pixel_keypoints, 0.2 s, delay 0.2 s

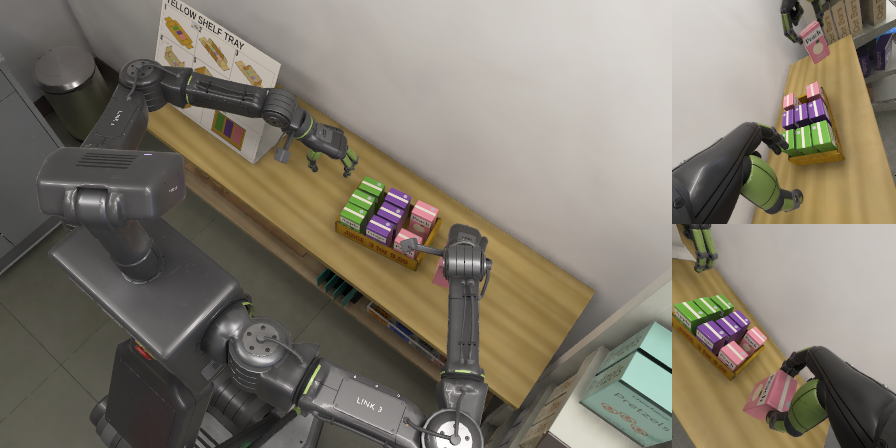R 242 72 1211, 1 48 88, 33 -83 45, 51, tips 15 13 124, 24 78 125, 6 78 126, -10 43 56, -22 41 51. L -12 -130 1360, 2 46 89, -99 -9 7, 60, tips 15 -9 124, 23 -84 125, 6 -84 125, -10 -40 65, -22 -40 58. Base. Camera 2116, -1 -47 -88

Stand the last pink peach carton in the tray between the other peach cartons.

R612469509606528511598494506t501512498i499494499m500494499r500500500l500500500 L444339514431389508468382516t500500500m500500500r500500500l500500500 B500500500
